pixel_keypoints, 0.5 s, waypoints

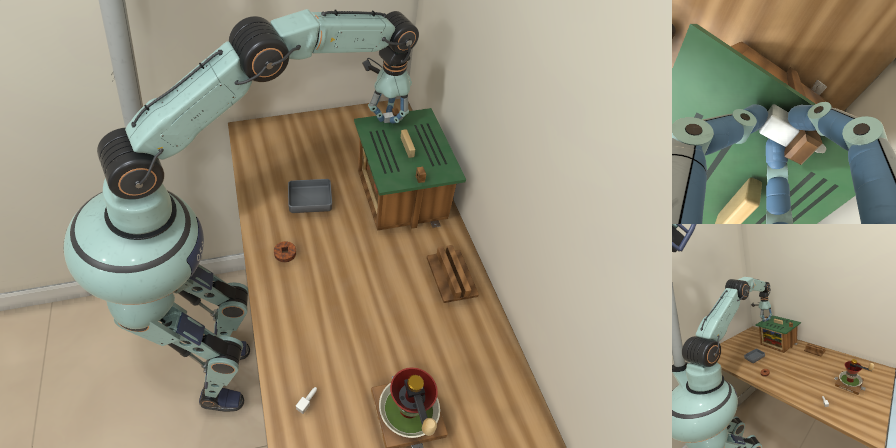R 145 -294 1484, 0 61 80, 96 -23 17, 20, tips 0 -23 147, 16 4 145, -16 2 145. Base. Camera 1164, -1 -63 -77

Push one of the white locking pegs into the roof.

R560282500552337501561335499t500513496i490501497m509503497 B501500500
